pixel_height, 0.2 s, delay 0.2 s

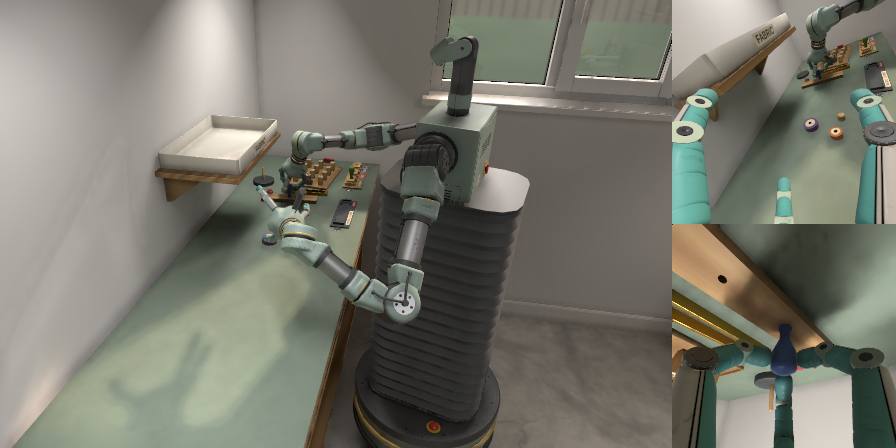R -176 823 1786, -31 90 30, -93 -23 -29, 22, tips 0 -21 132, 17 12 132, -13 8 130. L -148 636 1217, -31 17 93, 94 -4 33, 142, tips 0 82 147, 71 -41 147, -71 -41 147. Base. Camera 875, 1 48 88, 100 -2 0

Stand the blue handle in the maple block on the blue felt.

R286182070500500500485t500504498i496494497m500501500 L277211240 B500500500
